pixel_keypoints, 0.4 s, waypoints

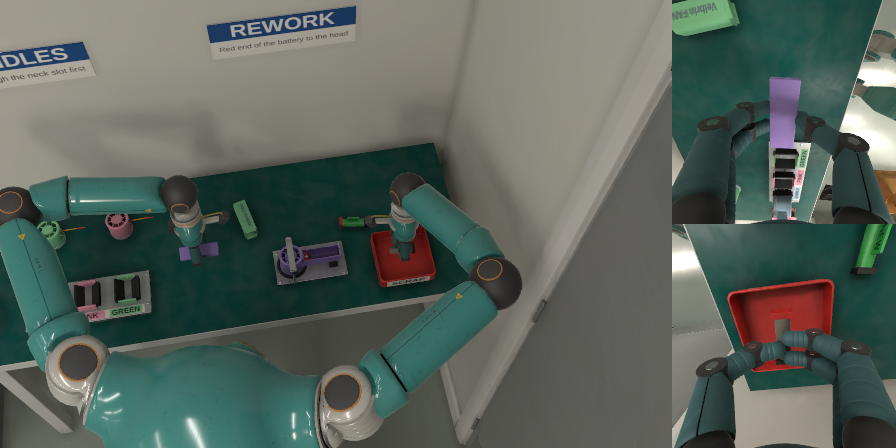R 147 49 1761, 1 50 87, -10 -86 50, 0, tips 0 -8 129, 12 6 131, -12 6 130. L -302 58 1700, 0 50 87, 17 86 -49, 22, tips 0 19 144, 12 -20 146, -12 -20 146. Base. Camera 2429, 0 -49 -87

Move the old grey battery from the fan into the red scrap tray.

R566501515t500521482i500481485m500481485 L353498500363546502362530498t500465480i500532484m500531485
